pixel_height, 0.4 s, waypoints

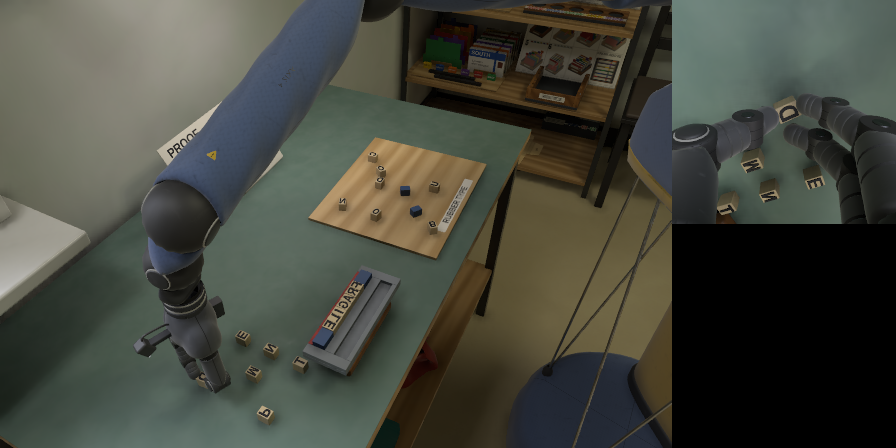R -242 759 502, -3 100 1, -61 -3 80, 9, tips 0 -16 176, 15 20 179, -15 10 175. Camera 797, -3 66 75, 100 4 0

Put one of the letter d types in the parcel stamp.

R206357079502500503491t500508497i500486495m500500500
